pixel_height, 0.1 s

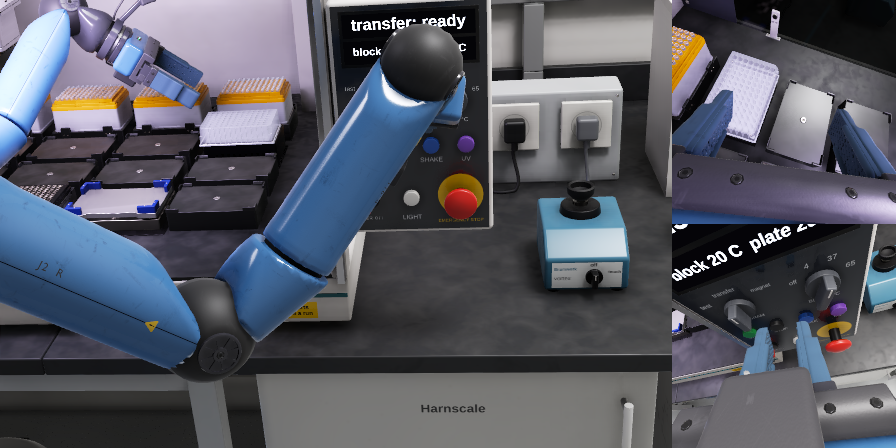R 57 406 1078, 0 54 84, 98 17 -11, 26. L -272 496 1527, 78 62 6, 7 0 -100, 94. Camera 655, -4 44 90, 100 8 0

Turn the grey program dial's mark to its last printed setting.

R384115249498500484500 L190086159
